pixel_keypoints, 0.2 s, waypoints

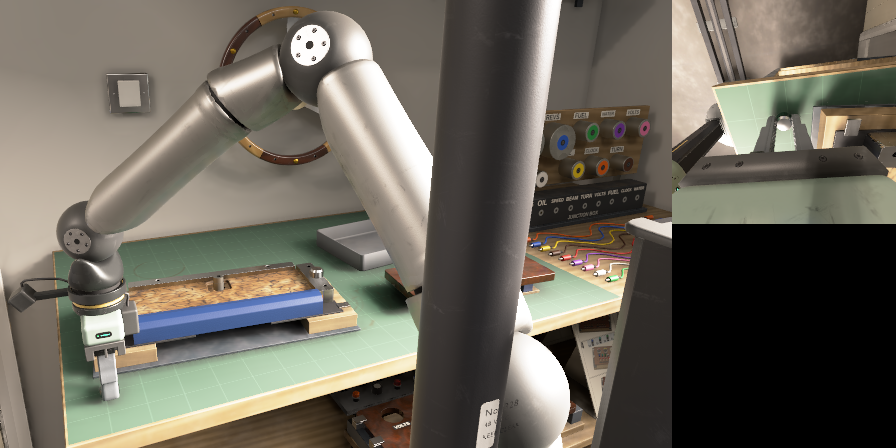R -312 220 774, -3 95 32, -42 -30 85, 22. Base. Camera 1333, 2 -95 -32

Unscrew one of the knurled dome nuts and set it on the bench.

R265620500276753492273721508 B500500500
